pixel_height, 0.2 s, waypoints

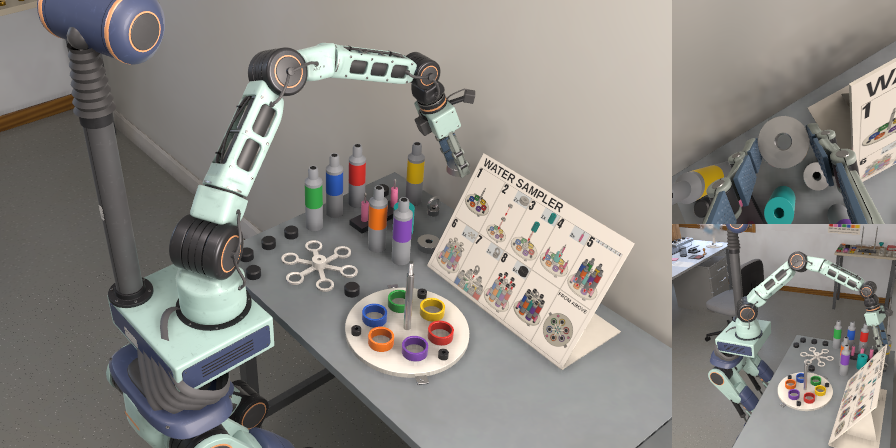R 285 1050 1675, 37 92 15, 37 0 -93, 55. Base. Camera 1264, 0 59 81, 100 0 0

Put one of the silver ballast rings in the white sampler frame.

R453154243501499500490 B500500501
